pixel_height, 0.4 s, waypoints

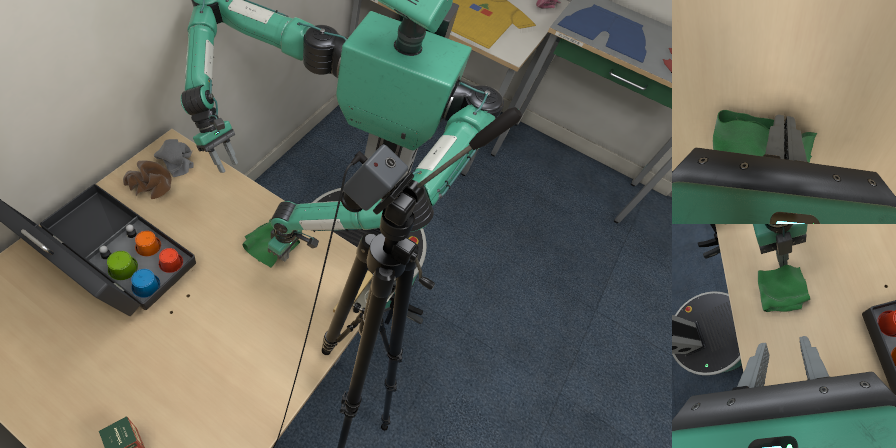R -204 1205 1059, 41 82 -40, -65 -4 -76, 40. L -15 1393 860, 0 100 0, -57 0 -82, 2. Base. Camera 1418, 9 81 58, 99 -11 0

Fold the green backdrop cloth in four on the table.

R227164212 L286255031500500500498 B500500500
